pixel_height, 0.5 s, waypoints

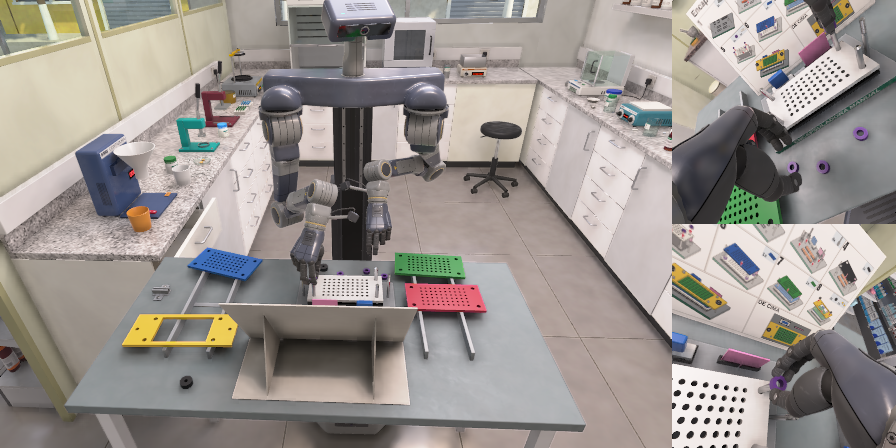R -75 735 911, 0 100 1, -38 1 -93, 13, tips 15 31 125, 24 58 126, 7 60 125, -10 43 56, -22 42 51. L 100 747 1077, -1 100 0, 4 0 100, 37, tips 15 -20 125, 23 -72 125, 6 -72 125, -10 -40 66, -21 -39 60. Base. Camera 854, -1 52 85, 100 2 0

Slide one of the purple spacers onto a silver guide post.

R312277119500499500487t502514496i498492497m499495498r500500500l500500500 L370257061500500500497t500498500i500501500m500501500r500500501l500500501 B500500500
